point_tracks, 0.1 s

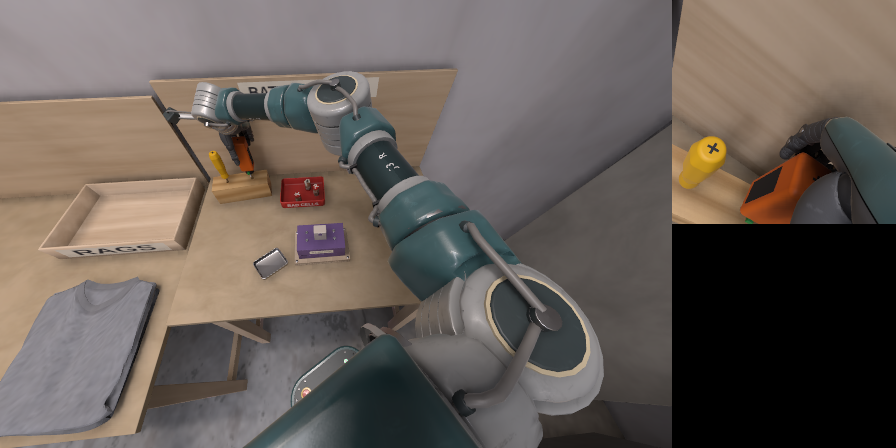R -309 -227 708, -4 58 81, -15 -81 57, 72, tips 15 4 124, 21 90 125, 4 90 125, -13 91 122, -28 92 108. Base. Head -35 56. Camera 650, 0 -55 -83
0: (223.2, 114.0, 0.611)
1: (235.7, 160.5, 0.682)
2: (238.7, 142.4, 0.734)
3: (0.015, 0.004, 0.124)
4: (0.021, 0.090, 0.125)
5: (0.004, 0.090, 0.125)
6: (-0.013, 0.091, 0.122)
7: (-0.028, 0.092, 0.108)
base: (0.000, 0.000, 0.000)
head: (-0.604, 0.979)

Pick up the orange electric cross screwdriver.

0: (222.7, 116.1, 0.615)
1: (236.8, 161.9, 0.687)
2: (239.0, 143.9, 0.739)
3: (0.015, 0.003, 0.124)
head: (-0.601, 0.978)
